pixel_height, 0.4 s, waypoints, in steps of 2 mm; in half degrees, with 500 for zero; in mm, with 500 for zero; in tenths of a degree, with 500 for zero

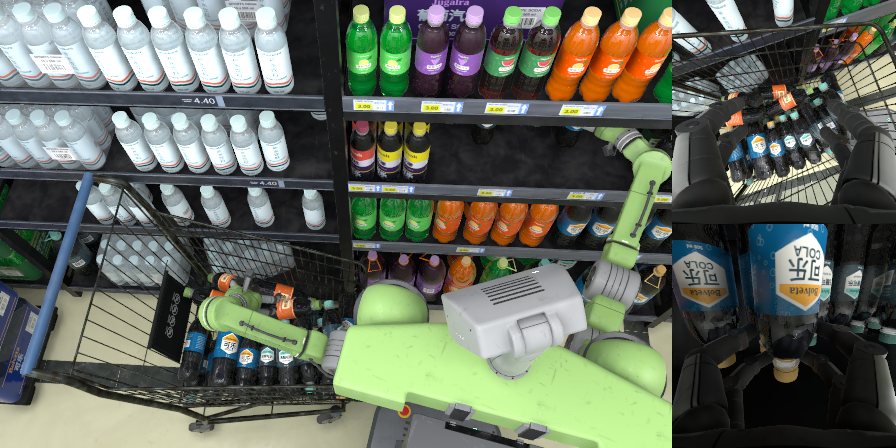R 587 1206 984, -36 12 93, -93 0 -36, 61, tips 19 -36 146, 18 42 146, -18 25 146, -18 -20 146. L -293 1474 567, 16 85 51, 92 6 -40, 93, tips 19 57 147, 18 -52 147, -18 -53 147, -18 54 147. Base. Camera 2432, -5 88 47, 100 5 0

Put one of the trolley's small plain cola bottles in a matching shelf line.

R591100613500500500508t500497501i500505501m500513500r500484501 L271300455500551511486t500496500i500508500m500509500r500491500 B500500500
